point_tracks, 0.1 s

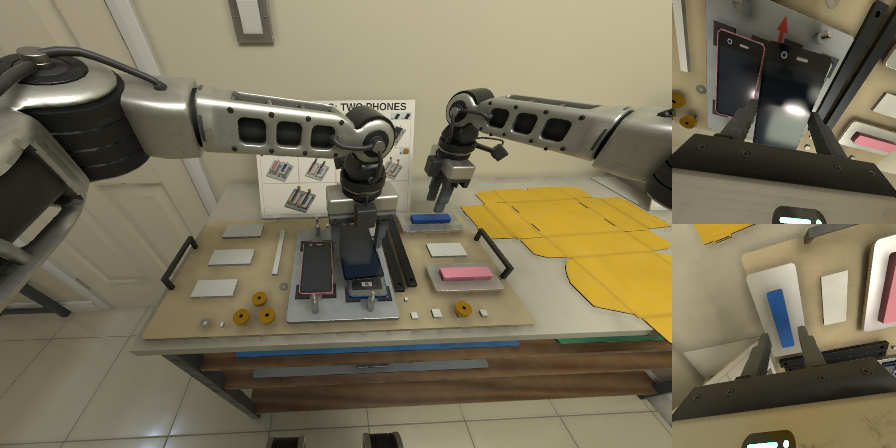R 243 -55 547, 0 75 66, 4 66 -75, 38. L 41 37 439, 0 75 66, 99 -8 9, 71. Base. Camera 1229, 0 -75 -66
0: (451.6, 153.7, 0.468)
1: (430.3, 193.8, 0.569)
2: (439.1, 207.8, 0.525)
10: (360.5, 189.6, 0.360)
11: (378.7, 239.6, 0.443)
12: (332.8, 243.8, 0.435)
base: (0.000, 0.000, 0.000)

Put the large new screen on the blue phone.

0: (450.5, 160.6, 0.480)
1: (429.9, 198.6, 0.581)
2: (438.5, 212.7, 0.538)
10: (368.9, 203.2, 0.376)
11: (384.6, 250.2, 0.457)
12: (341.3, 251.5, 0.454)
